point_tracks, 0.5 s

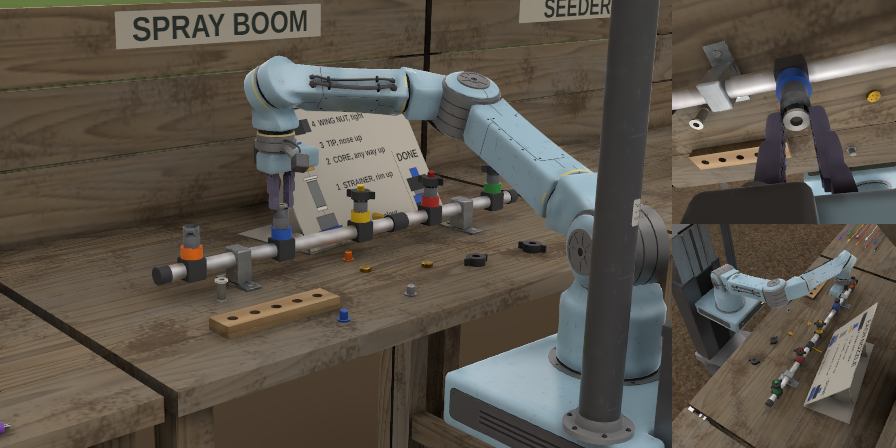R -100 -38 1720, 0 96 28, 76 -18 63, 19. Base. Camera 1375, 1 -96 -27
0: (274.8, 130.1, 1.687)
1: (266.3, 202.3, 1.708)
2: (284.9, 198.5, 1.733)
base: (0.000, 0.000, 0.000)

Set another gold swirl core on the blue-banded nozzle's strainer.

0: (274.3, 129.7, 1.688)
1: (262.4, 202.8, 1.703)
2: (288.1, 197.5, 1.737)
